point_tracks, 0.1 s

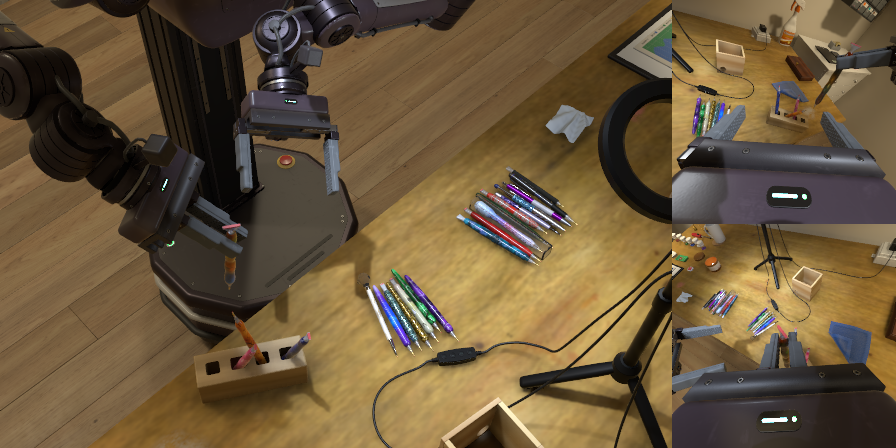R -120 19 914, 75 50 44, -23 81 -54, 12. L -60 -53 1046, 9 97 -24, -92 -2 -39, 110. Camera 1776, -1 -62 -79
0: (142.7, 184.9, 0.861)
1: (235.4, 227.9, 0.923)
2: (227.1, 250.8, 0.905)
10: (283.2, 98.4, 1.076)
11: (242.0, 180.7, 1.021)
12: (334.7, 184.4, 1.072)

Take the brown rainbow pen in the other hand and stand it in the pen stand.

0: (104.5, 200.2, 0.854)
1: (202.6, 248.0, 0.900)
2: (196.2, 262.4, 0.888)
10: (281.7, 96.7, 1.078)
11: (240.8, 178.7, 1.023)
12: (333.3, 182.4, 1.074)
